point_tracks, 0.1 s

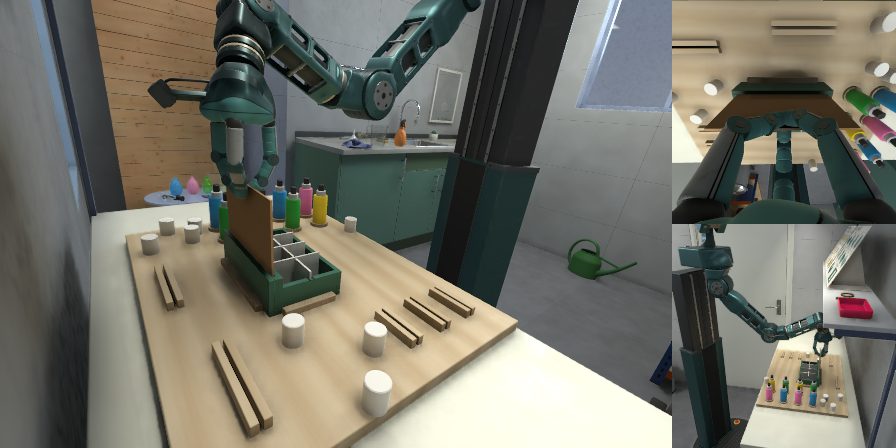R -136 -52 451, -8 93 37, -9 -37 92, 0, tips 0 -6 150, 5 3 152, -9 5 151. Base. Camera 1158, 8 -93 -35
0: (238.9, 98.3, 0.407)
1: (240.2, 189.0, 0.442)
2: (242.8, 185.3, 0.460)
3: (0.000, -0.006, 0.150)
4: (0.005, 0.003, 0.152)
5: (-0.009, 0.005, 0.151)
base: (0.000, 0.000, 0.000)

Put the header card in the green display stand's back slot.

0: (238.8, 98.3, 0.407)
1: (238.5, 191.5, 0.430)
2: (244.2, 183.3, 0.472)
3: (0.000, 0.004, 0.140)
4: (-0.013, -0.007, 0.132)
5: (0.010, -0.006, 0.133)
